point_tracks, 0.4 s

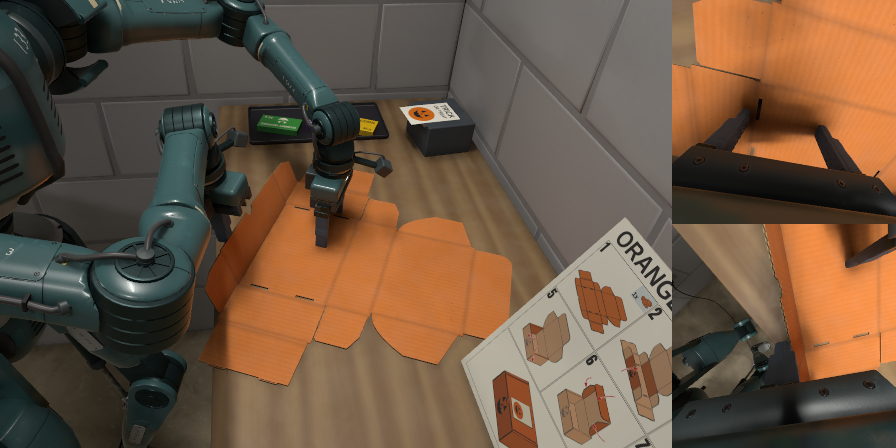R -181 15 869, 7 68 73, 96 15 -24, 0. L -11 -2 988, -6 75 66, -27 62 -73, 91. Base. Camera 660, 4 -76 -65
0: (204.3, 177.0, 0.782)
1: (217.3, 231.3, 0.871)
2: (228.5, 233.2, 0.866)
10: (332.3, 168.4, 0.909)
11: (319.9, 241.4, 0.947)
12: (337.1, 203.9, 1.029)
base: (0.000, 0.000, 0.000)

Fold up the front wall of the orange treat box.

0: (227.5, 192.9, 0.771)
1: (246.3, 241.6, 0.866)
2: (257.6, 242.9, 0.860)
10: (331.3, 173.1, 0.918)
11: (317.1, 244.9, 0.956)
12: (334.8, 207.5, 1.038)
